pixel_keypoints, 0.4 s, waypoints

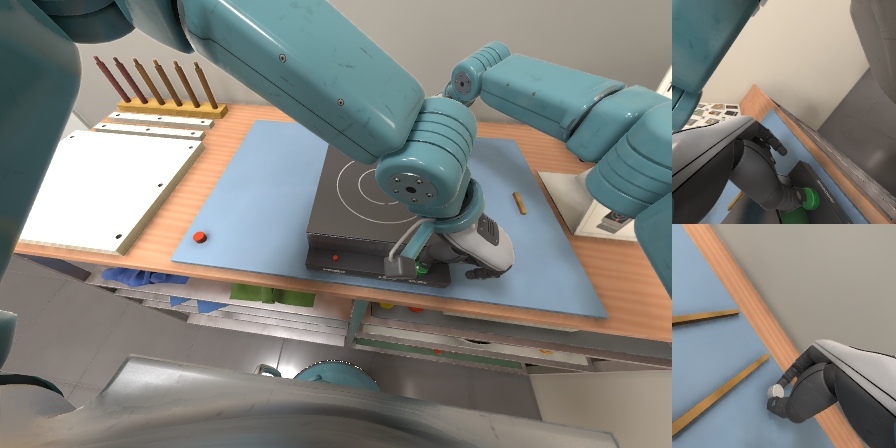R 252 -238 612, 11 56 82, -6 -82 57, 8, tips 15 30 124, 15 61 126, 7 44 64. L 175 69 343, 1 48 88, -97 -19 11, 35, tips 13 -12 124, 15 -80 126, 7 -44 74. Base. Camera 393, 0 -57 -82

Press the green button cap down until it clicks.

R606282460595359471593353464t501508498i501493498m500500500 L668489424601548445630556447t503492500i500508499m500500500 B500500500
